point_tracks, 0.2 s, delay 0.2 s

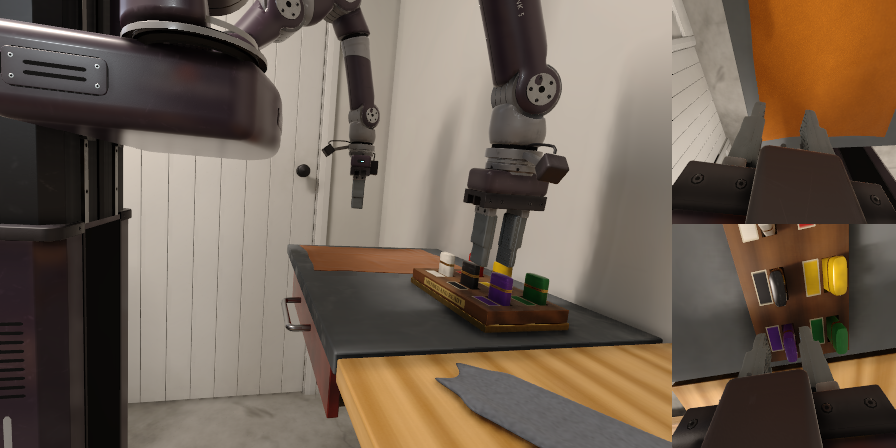R 227 47 490, -9 97 21, 97 4 22, 33. L 55 -54 895, -8 99 12, -3 12 -99, 40. Base. Camera 978, 7 -99 -12
0: (508.1, 172.1, 0.464)
1: (475.8, 255.1, 0.484)
2: (507.6, 255.8, 0.495)
10: (359.7, 156.6, 0.881)
11: (356.3, 203.2, 0.866)
12: (355.5, 201.9, 0.925)
base: (0.000, 0.000, 0.000)

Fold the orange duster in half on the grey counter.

0: (458.9, 162.5, 0.556)
1: (432.4, 233.0, 0.570)
2: (464.3, 234.4, 0.583)
10: (364.8, 159.4, 0.895)
11: (355.9, 204.7, 0.884)
12: (365.6, 204.4, 0.935)
